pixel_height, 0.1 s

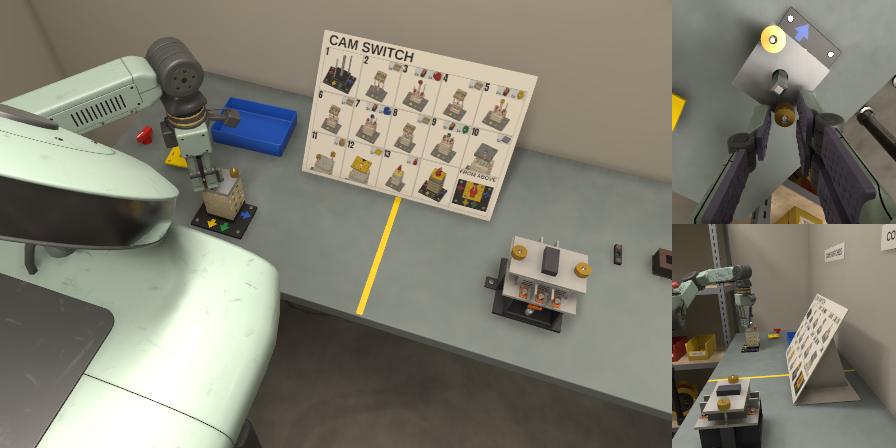R -233 756 668, 0 100 0, 32 0 -95, 21. Base. Camera 885, 2 80 59, 100 -2 0

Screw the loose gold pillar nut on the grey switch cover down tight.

R202175128500453500490 B500500500
